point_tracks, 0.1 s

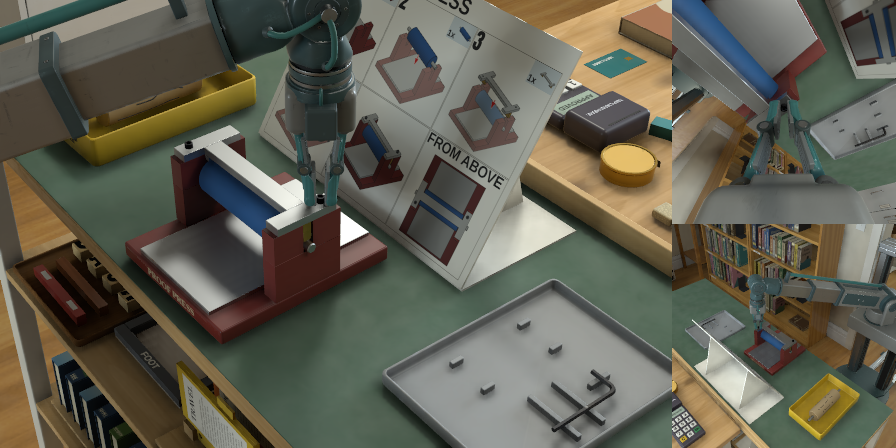R -17 -38 1194, -1 80 60, 100 -1 3, 9. Base. Camera 832, 0 -80 -60
0: (319.4, 91.4, 1.121)
1: (306.2, 187.9, 1.193)
2: (332.8, 187.7, 1.194)
base: (0.000, 0.000, 0.000)

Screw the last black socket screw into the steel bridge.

0: (318.1, 91.3, 1.121)
1: (311.2, 184.5, 1.198)
2: (326.0, 190.8, 1.189)
